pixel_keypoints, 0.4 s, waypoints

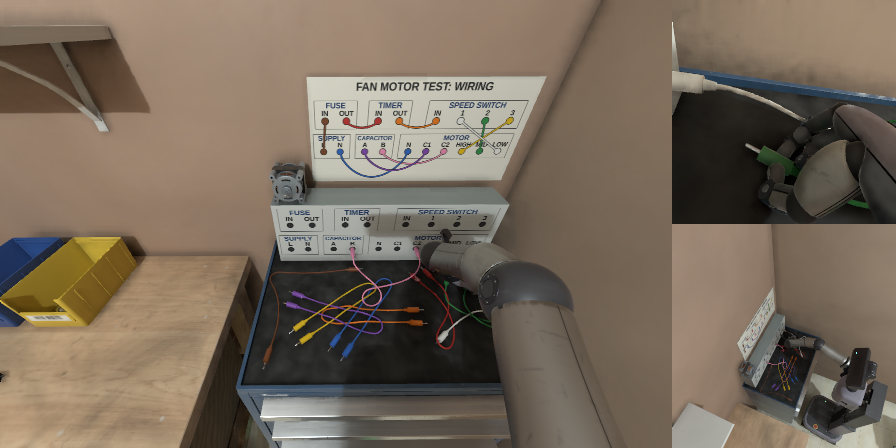R 370 165 716, 27 40 87, 85 32 -41, 1, tips 15 28 90, 15 48 91, 6 37 59, -8 34 53. Base. Head 6 38. Camera 1530, 0 -79 -61

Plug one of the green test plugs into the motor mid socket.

R641564484629579484634581489t502513493i503487492m500500497r500500498 E500500
